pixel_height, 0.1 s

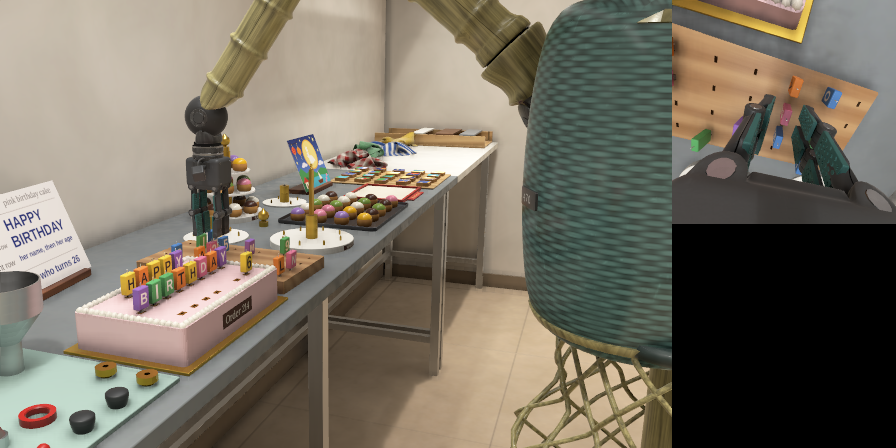R -265 344 1405, 0 100 0, -92 0 39, 34. Base. Camera 447, 0 23 97, 100 0 0

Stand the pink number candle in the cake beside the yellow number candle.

R210227099500500500500 B500500500
